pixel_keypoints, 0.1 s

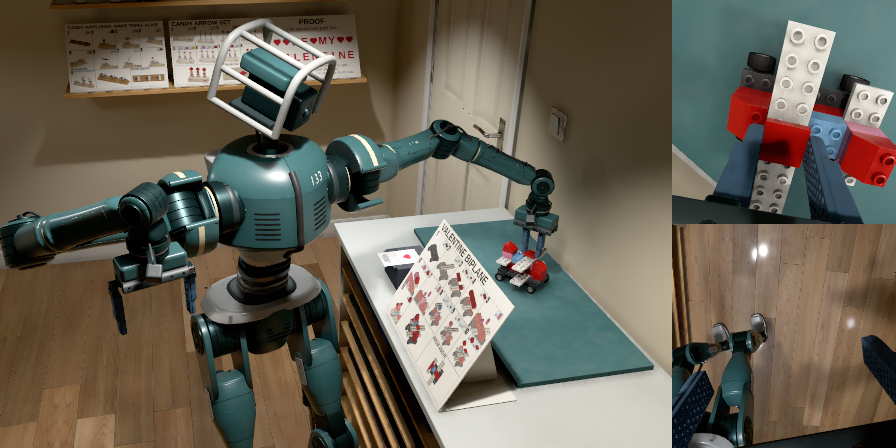R -305 156 1252, -1 89 46, -85 23 -47, 110. L 552 75 2070, -1 89 45, -76 -30 58, 31. Base. Camera 1136, 1 -89 -46

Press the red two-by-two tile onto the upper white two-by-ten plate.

L699482501687536499699543502 B500500500
